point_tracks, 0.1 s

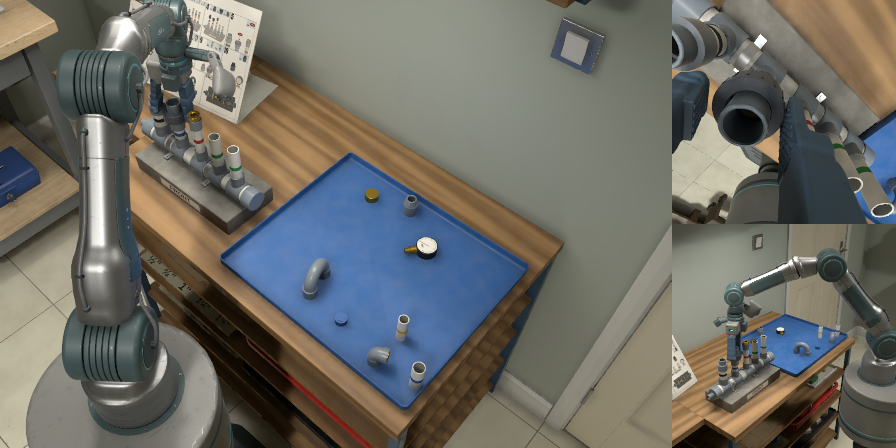R -338 -250 1495, -1 63 77, 96 21 -16, 62. Base. Camera 1209, 1 -63 -78
0: (176.3, 69.8, 1.402)
1: (169.1, 109.5, 1.501)
2: (202.7, 116.1, 1.488)
base: (0.000, 0.000, 0.000)

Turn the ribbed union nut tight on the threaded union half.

0: (176.3, 70.2, 1.402)
1: (170.1, 109.7, 1.501)
2: (200.8, 116.0, 1.490)
